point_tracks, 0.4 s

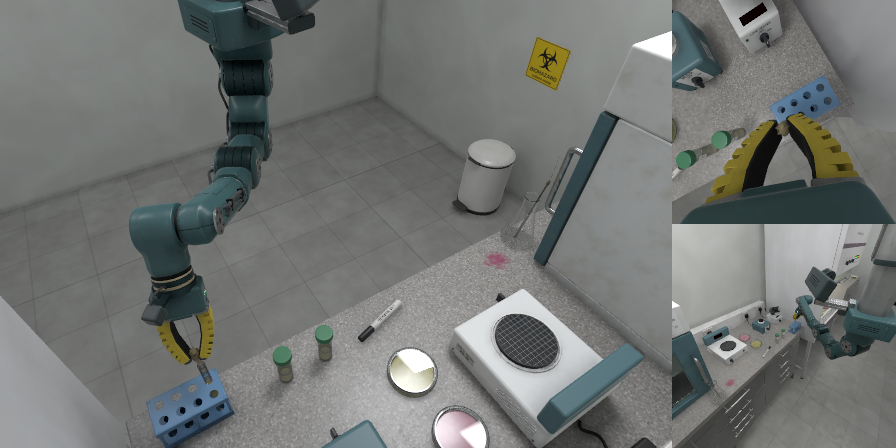R -238 222 732, 13 93 34, -96 20 -18, 11. Base. Camera 1739, -2 -71 -70
0: (176.7, 292.1, 0.691)
1: (203.8, 351.9, 0.735)
2: (185.4, 356.4, 0.729)
base: (0.000, 0.000, 0.000)

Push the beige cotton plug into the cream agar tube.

0: (178.3, 295.9, 0.698)
1: (204.5, 355.0, 0.741)
2: (187.4, 359.2, 0.736)
